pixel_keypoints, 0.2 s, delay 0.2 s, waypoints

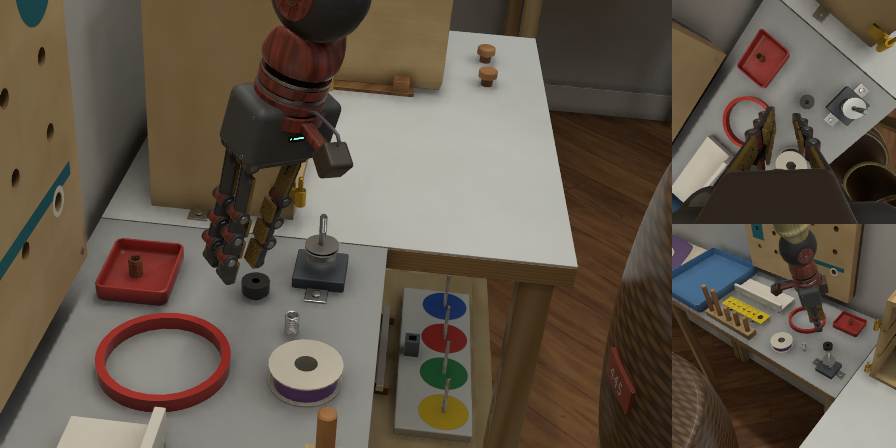R -92 26 949, -29 77 56, 77 -16 62, 28. Camera 629, 6 -84 -55

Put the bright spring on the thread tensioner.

R466426502437592507483579493
